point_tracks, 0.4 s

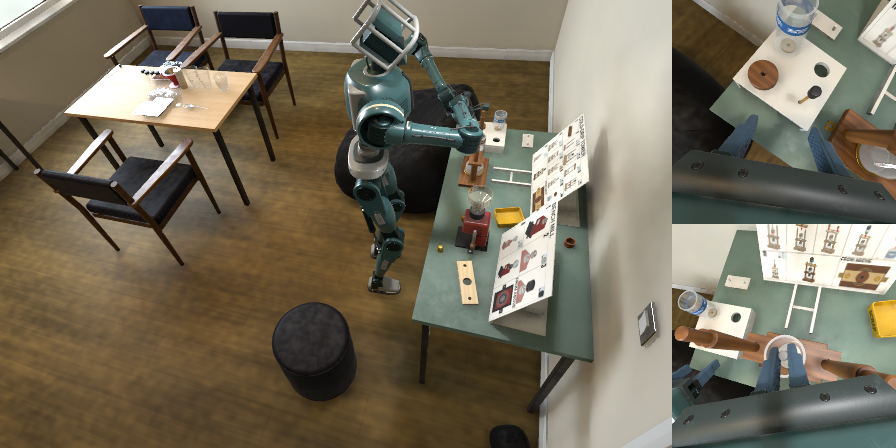R 631 -395 1857, 63 45 63, 11 76 -65, 12. L 636 -494 2093, 61 48 63, 9 75 -65, 70. Base. Camera 2224, -13 -64 -76
0: (467.0, 116.4, 1.781)
1: (477.7, 130.7, 1.868)
2: (480.1, 135.2, 1.847)
10: (453.2, 107.4, 2.017)
11: (466.3, 128.7, 2.064)
12: (461.1, 117.7, 2.123)
base: (0.000, 0.000, 0.000)

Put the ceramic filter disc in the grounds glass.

0: (467.0, 116.6, 1.782)
1: (477.1, 129.9, 1.873)
2: (480.6, 136.5, 1.843)
10: (453.2, 107.4, 2.017)
11: (466.3, 128.7, 2.064)
12: (461.1, 117.8, 2.123)
